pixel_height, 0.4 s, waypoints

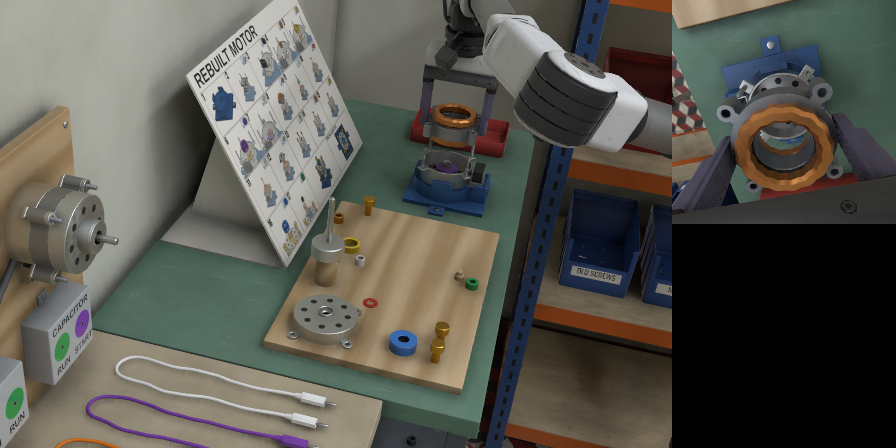R 235 608 1316, 0 100 0, -97 0 26, 82. Camera 737, 4 53 85, 100 -8 0

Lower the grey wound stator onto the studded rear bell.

R451135105500500500491
